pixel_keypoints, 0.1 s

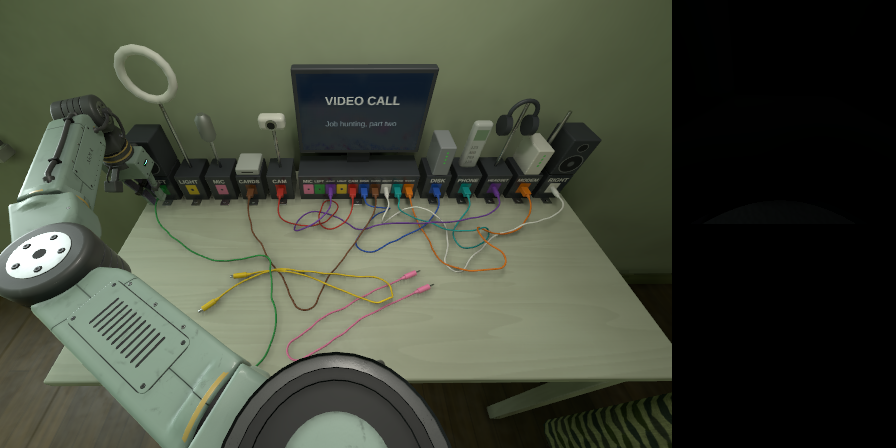R -470 -76 748, 0 50 86, 100 -2 1, 10. Base. Head 0 50. Camera 573, 0 -65 -76

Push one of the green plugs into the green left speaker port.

R291408501312455500329455501 B500500500
